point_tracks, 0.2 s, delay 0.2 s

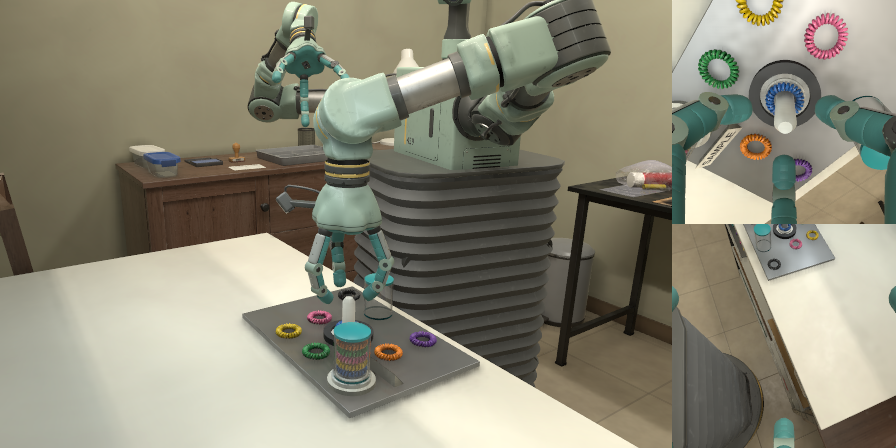R -56 -274 1148, 12 83 -54, -93 29 25, 142, tips 0 -82 147, 71 41 147, -71 41 147. L 13 88 769, -1 96 29, -22 -28 93, 50, tips 0 33 147, 29 -16 146, -29 -17 147. Camera 388, 1 -96 -28
0: (303.6, 54.2, 1.213)
1: (344.4, 78.7, 1.128)
2: (273.7, 105.5, 1.168)
3: (0.000, -0.082, 0.147)
4: (0.071, 0.041, 0.147)
5: (-0.071, 0.041, 0.147)
10: (345.7, 203.0, 0.734)
11: (338.7, 276.6, 0.801)
12: (350.3, 296.0, 0.736)
13: (0.000, 0.033, 0.147)
14: (0.029, -0.016, 0.146)
15: (-0.029, -0.017, 0.147)

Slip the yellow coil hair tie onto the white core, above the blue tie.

0: (303.0, 54.5, 1.213)
1: (343.7, 79.0, 1.129)
2: (273.1, 105.8, 1.168)
10: (289.3, 209.3, 0.742)
11: (288.1, 281.8, 0.809)
12: (293.7, 301.4, 0.742)
13: (0.000, 0.032, 0.147)
